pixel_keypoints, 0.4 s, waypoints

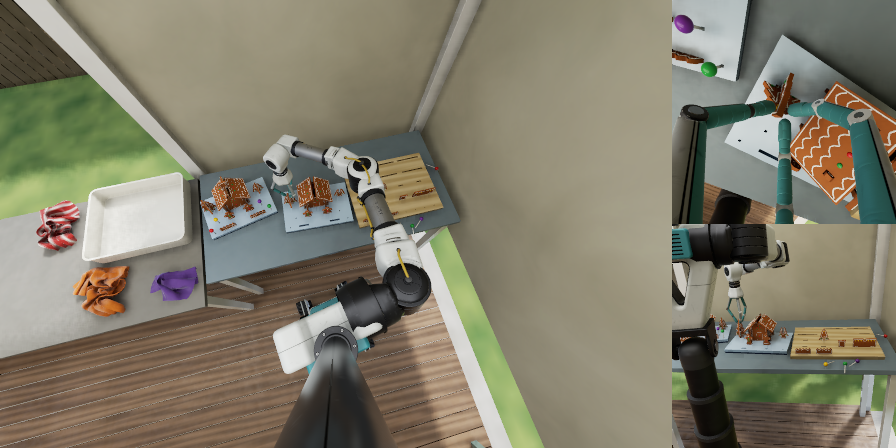R -233 -148 1212, -2 36 93, 98 -18 9, 14, tips 0 -18 198, 9 6 198, -10 7 198. Base. Camera 1188, 0 -36 -93

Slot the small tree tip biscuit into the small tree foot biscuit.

R450426460446448463460445465t500490502i514507501m486507501 B500500500
